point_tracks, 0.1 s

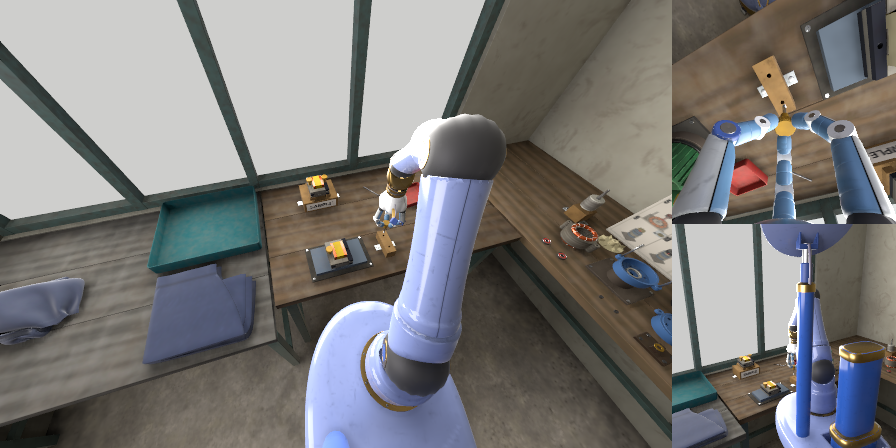R 181 -7 805, 0 61 79, -79 -49 38, 19, tips 0 -16 146, 16 9 146, -15 9 146. Base. Camera 755, 0 -61 -79
0: (393.0, 197.3, 0.710)
1: (390.8, 223.8, 0.798)
2: (381.3, 218.4, 0.812)
3: (0.000, -0.016, 0.146)
4: (0.016, 0.009, 0.146)
5: (-0.015, 0.009, 0.146)
base: (0.000, 0.000, 0.000)

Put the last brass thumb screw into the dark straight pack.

0: (389.7, 197.4, 0.702)
1: (386.4, 222.6, 0.794)
2: (379.8, 220.2, 0.800)
3: (0.000, -0.001, 0.138)
4: (-0.003, -0.001, 0.135)
5: (0.005, -0.003, 0.134)
